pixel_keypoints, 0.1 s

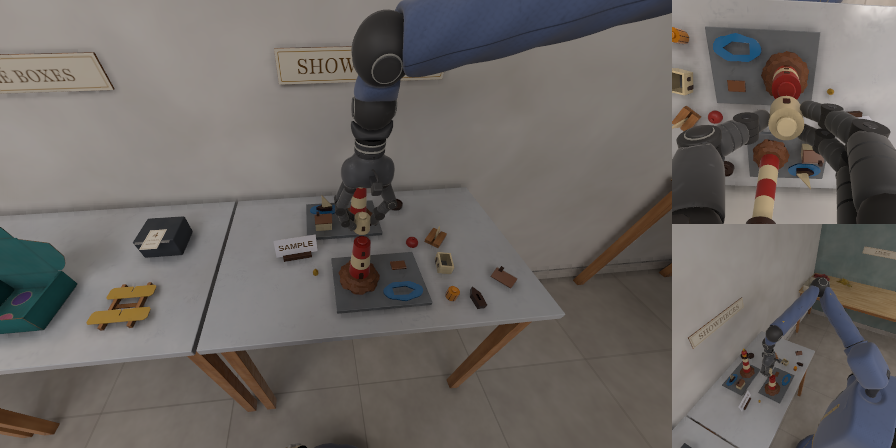R 66 -13 631, 0 72 69, -100 6 -5, 31, tips 0 -27 176, 15 27 178, -15 25 178. Base. Camera 650, 0 -72 -69

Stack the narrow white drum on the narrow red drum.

R530433495533495494519495496t500507498i500494499m500495499
